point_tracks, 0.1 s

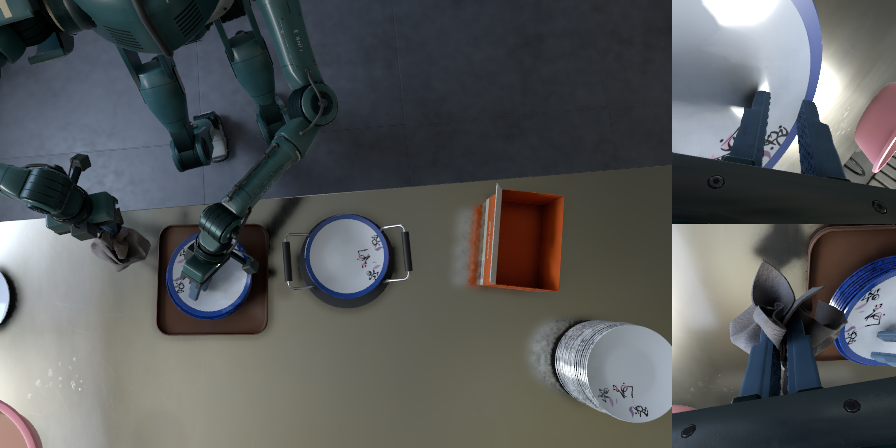R -448 10 1027, 4 30 95, 98 -21 2, 7. L -292 140 1116, -36 68 64, -40 51 -76, 23. Base. Camera 2000, -2 -13 -99
0: (75.0, 207.9, 0.913)
1: (99.8, 229.5, 1.027)
2: (113.4, 226.6, 1.027)
10: (209.4, 252.4, 1.039)
11: (191.7, 294.8, 1.100)
12: (203.7, 282.7, 1.132)
base: (0.000, 0.000, 0.000)

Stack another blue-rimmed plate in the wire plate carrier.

0: (75.2, 208.2, 0.913)
1: (100.2, 229.7, 1.027)
2: (113.3, 226.9, 1.028)
10: (214.7, 245.8, 1.045)
11: (196.9, 288.3, 1.106)
12: (209.1, 275.9, 1.139)
